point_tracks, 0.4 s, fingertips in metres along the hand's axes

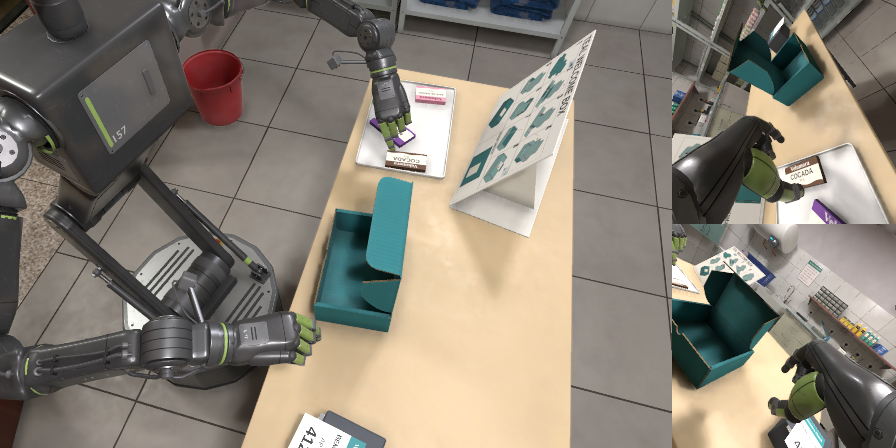R -60 194 814, 41 43 80, 89 -40 -24, 27, tips 15 18 124, 15 76 125, 6 44 75, -10 40 66, -21 39 59. L 126 -211 1165, 25 56 79, -6 -81 58, 47, tips 16 -4 125, 15 -89 126, 6 -43 74, -10 -40 66, -21 -39 60. Base. Camera 1759, 0 -55 -83
0: (259.7, 321.3, 0.717)
1: (286.3, 346.2, 0.819)
2: (311.0, 336.5, 0.808)
3 thumb: (0.015, 0.018, 0.124)
4 index: (0.015, 0.076, 0.125)
5 middle: (0.006, 0.044, 0.075)
6 ring: (-0.010, 0.040, 0.066)
7 little: (-0.021, 0.039, 0.059)
10: (379.9, 94.3, 1.070)
11: (387.0, 123.4, 1.185)
12: (390.5, 143.4, 1.145)
13 thumb: (0.016, -0.004, 0.125)
14 index: (0.015, -0.089, 0.126)
15 middle: (0.006, -0.043, 0.074)
16 ring: (-0.010, -0.040, 0.066)
17 little: (-0.021, -0.039, 0.060)
base: (0.000, 0.000, 0.000)

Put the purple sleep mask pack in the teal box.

0: (259.8, 321.3, 0.717)
1: (286.4, 346.2, 0.819)
2: (311.0, 336.5, 0.808)
7 little: (-0.022, 0.039, 0.059)
10: (381.5, 80.8, 1.102)
11: (393.2, 112.9, 1.211)
12: (388.5, 131.6, 1.173)
13 thumb: (0.015, -0.004, 0.125)
15 middle: (0.006, -0.043, 0.073)
17 little: (-0.021, -0.039, 0.059)
